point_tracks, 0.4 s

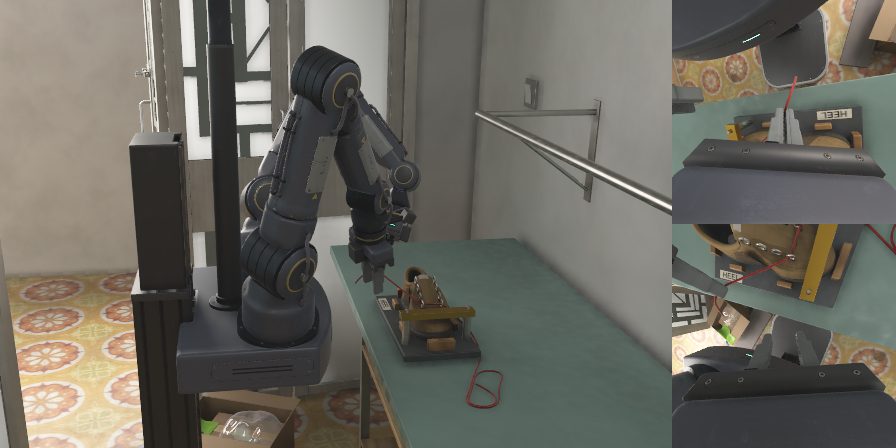R 79 124 1587, 7 81 58, 44 49 -75, 34. L 102 105 1730, -26 96 0, 10 3 99, 2. Base. Camera 1535, 0 -95 -30
0: (369.4, 235.9, 1.518)
1: (366.1, 274.4, 1.607)
2: (378.2, 288.3, 1.567)
10: (392.7, 218.5, 1.730)
11: (379.3, 268.2, 1.741)
12: (378.9, 268.6, 1.719)
base: (0.000, 0.000, 0.000)

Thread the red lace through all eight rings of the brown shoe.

0: (381.0, 239.3, 1.501)
1: (370.7, 279.0, 1.587)
2: (389.5, 290.6, 1.555)
10: (383.8, 210.7, 1.764)
11: (371.4, 258.2, 1.793)
12: (368.4, 258.9, 1.774)
